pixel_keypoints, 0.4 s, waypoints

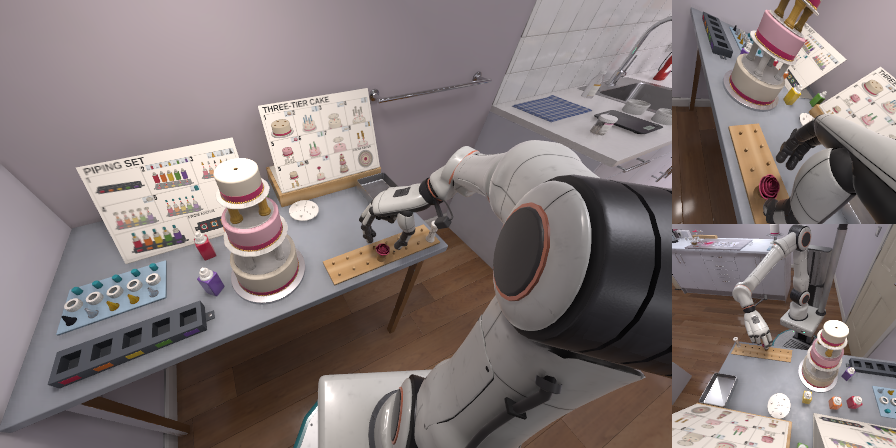R 140 44 736, -1 70 71, -90 -31 30, 58, tips 22 26 177, 34 106 178, 9 106 178, -15 57 94, -30 55 85. Base. Camera 1460, 0 -70 -72

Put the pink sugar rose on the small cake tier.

R553483522557534522536522517t500505500i500495500m500495500r501501499l500500500 B500500500
